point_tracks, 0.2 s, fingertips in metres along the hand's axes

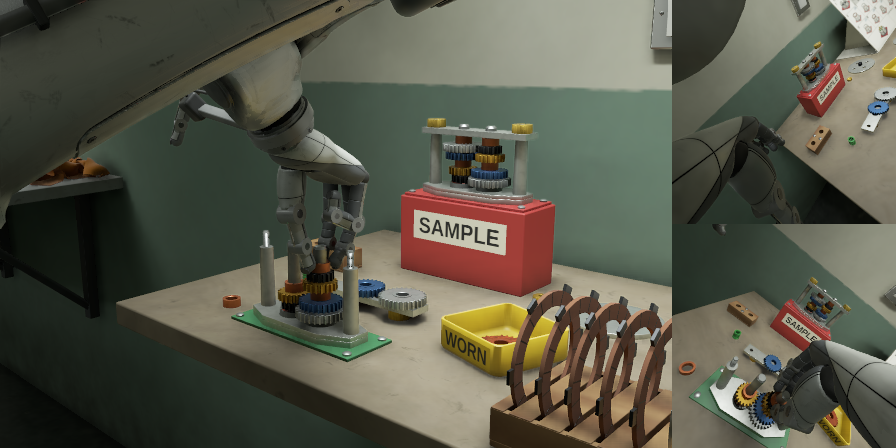R -17 34 798, 1 97 22, 70 -17 70, 16, tips 16 32 134, 26 64 136, 7 65 135, -11 47 61. L -164 -126 1058, 1 97 22, -92 10 -38, 104, tips 9 10 133, 25 -112 135, 6 -113 135, -11 -113 131. Camera 303, -1 -97 -23
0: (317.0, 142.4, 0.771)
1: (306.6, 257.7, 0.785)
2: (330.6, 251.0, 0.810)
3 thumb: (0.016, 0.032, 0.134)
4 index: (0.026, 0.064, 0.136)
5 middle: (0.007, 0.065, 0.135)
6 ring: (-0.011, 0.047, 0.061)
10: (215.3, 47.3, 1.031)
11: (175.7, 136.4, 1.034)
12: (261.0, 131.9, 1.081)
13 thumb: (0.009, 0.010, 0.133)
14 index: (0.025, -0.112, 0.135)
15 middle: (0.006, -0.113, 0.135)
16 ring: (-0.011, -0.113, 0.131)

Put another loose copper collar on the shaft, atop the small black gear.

0: (317.5, 143.4, 0.770)
1: (306.7, 258.9, 0.784)
2: (331.5, 251.9, 0.810)
4 index: (0.026, 0.065, 0.136)
5 middle: (0.007, 0.066, 0.135)
10: (215.4, 47.3, 1.031)
11: (175.9, 136.5, 1.034)
12: (261.2, 131.8, 1.081)
